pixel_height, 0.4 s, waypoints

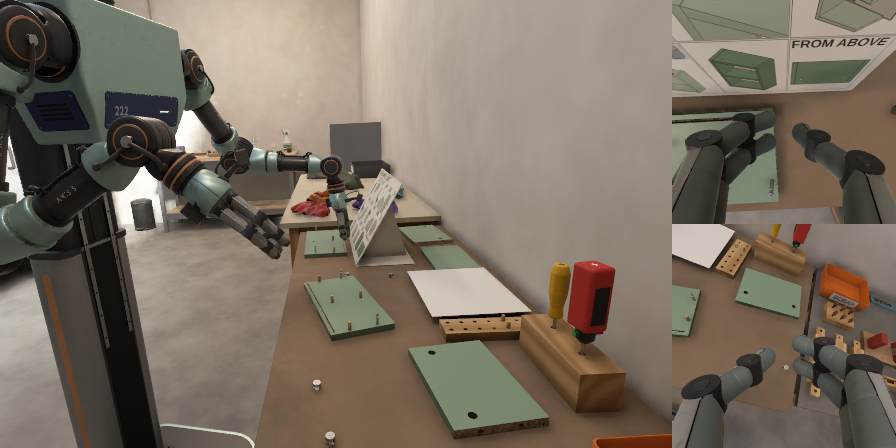R -100 173 555, 74 67 -3, 26 -33 -91, 14, tips 0 -16 145, 12 15 146, -12 15 147. L 13 372 1280, 13 99 -2, -6 -2 -100, 13, tips 0 16 146, 12 -15 147, -12 -14 146. Base. Camera 458, -1 25 97, 100 4 0

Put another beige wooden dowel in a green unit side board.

R273244285500500500501i500500500m500499499 L354243100496498480501t500500500i500500500m500500500 B500500500
